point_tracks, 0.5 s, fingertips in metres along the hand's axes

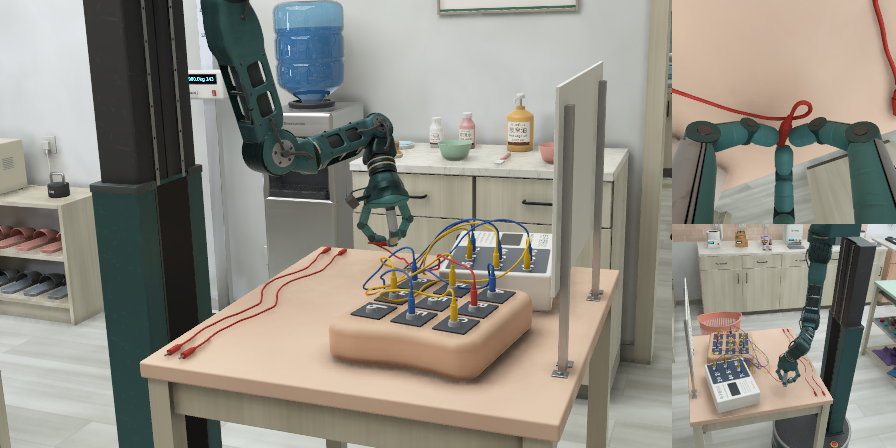R 114 44 1883, 9 95 31, -15 -29 94, 11, tips 0 -15 136, 12 7 136, -11 6 135. Base. Camera 552, -4 -97 -24
0: (384.1, 189.7, 1.846)
1: (390.1, 246.2, 1.868)
2: (387.0, 241.6, 1.897)
3 thumb: (0.000, -0.015, 0.136)
4 index: (0.012, 0.007, 0.136)
5 middle: (-0.011, 0.006, 0.135)
base: (0.000, 0.000, 0.000)

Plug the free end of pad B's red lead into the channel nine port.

0: (372.4, 194.7, 1.823)
1: (386.5, 246.0, 1.869)
2: (389.0, 238.7, 1.891)
3 thumb: (0.000, -0.013, 0.135)
4 index: (0.011, 0.005, 0.135)
5 middle: (-0.010, 0.006, 0.134)
